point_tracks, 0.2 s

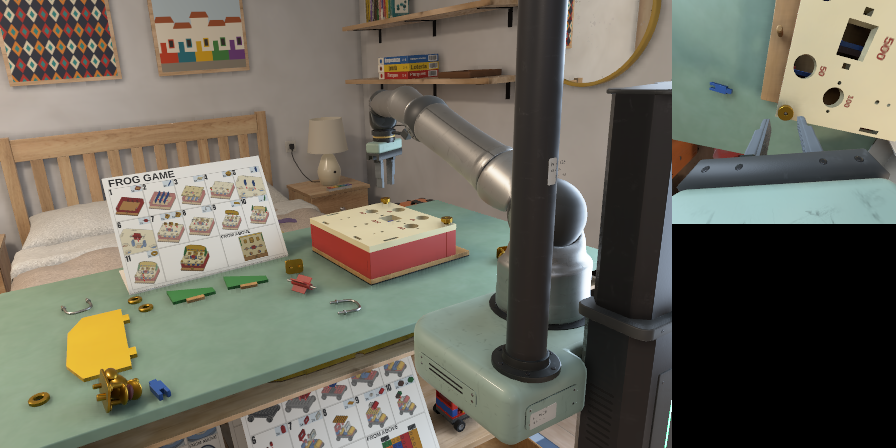R 145 -123 1512, 7 95 30, -67 26 -69, 37. Base. Camera 502, -7 -95 -29
0: (383.0, 139.7, 1.477)
1: (390.4, 178.9, 1.532)
2: (378.5, 182.9, 1.492)
base: (0.000, 0.000, 0.000)

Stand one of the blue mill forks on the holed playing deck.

0: (382.9, 137.6, 1.475)
1: (390.4, 176.9, 1.530)
2: (378.5, 180.9, 1.491)
